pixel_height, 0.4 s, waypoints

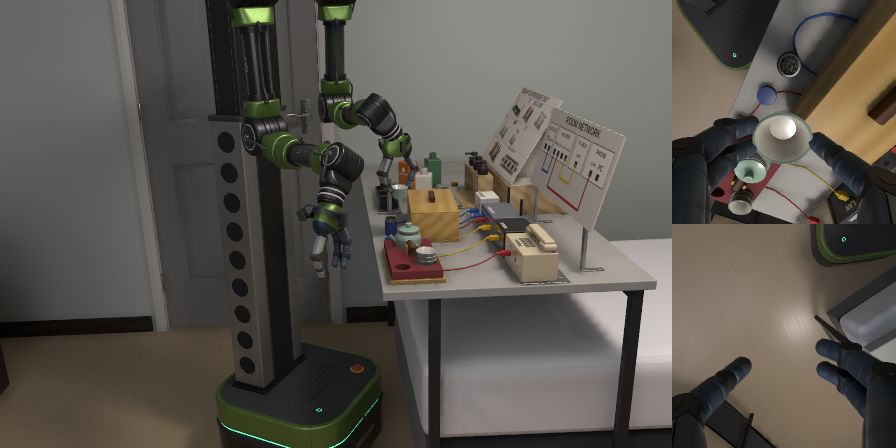R -35 543 1360, 0 100 0, 50 0 87, 59, tips 0 -39 145, 12 37 146, -12 37 147. L 163 488 1837, 3 100 -7, 90 0 43, 45, tips 0 31 145, 12 -31 146, -12 -31 146. Base. Camera 654, -1 31 95, 100 4 0

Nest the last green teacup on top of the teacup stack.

R330266110500500500501t500501500i500500500m500500500 L414201166499529500486t500490498i500509498m500508499 B500500500
